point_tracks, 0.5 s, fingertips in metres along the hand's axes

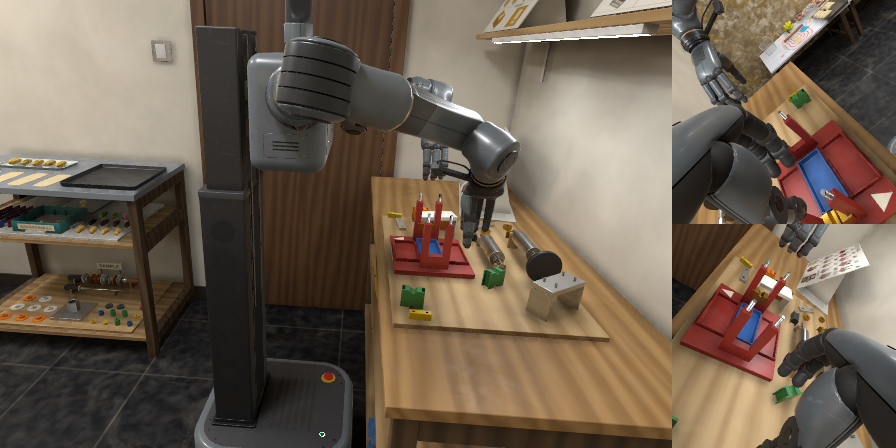R 275 17 911, -3 93 37, 31 -35 88, 71, tips 17 3 124, 28 90 125, 6 90 125, -17 90 121. L 251 -141 1198, -2 93 37, 9 -36 93, 31, tips 17 -23 124, 26 -70 125, 6 -70 125, -15 -71 121. Base. Camera 1283, 4 -93 -37
0: (476.3, 175.2, 0.866)
1: (466.4, 239.5, 0.871)
2: (468.5, 223.6, 0.951)
3 thumb: (0.017, 0.003, 0.124)
4 index: (0.028, 0.090, 0.125)
5 middle: (0.006, 0.090, 0.125)
6 ring: (-0.017, 0.090, 0.121)
10: (431.5, 126.8, 1.154)
11: (426.2, 168.9, 1.221)
12: (428.2, 173.7, 1.174)
13 thumb: (0.017, -0.023, 0.124)
14 index: (0.026, -0.070, 0.125)
15 middle: (0.006, -0.070, 0.125)
16 ring: (-0.015, -0.071, 0.121)
base: (0.000, 0.000, 0.000)

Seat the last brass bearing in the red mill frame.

0: (475.0, 184.6, 0.873)
1: (465.2, 248.4, 0.877)
2: (467.4, 231.8, 0.958)
4 index: (0.028, 0.089, 0.125)
6 ring: (-0.017, 0.091, 0.121)
10: (430.6, 134.0, 1.161)
11: (425.5, 175.6, 1.228)
12: (427.4, 180.5, 1.181)
14 index: (0.025, -0.070, 0.125)
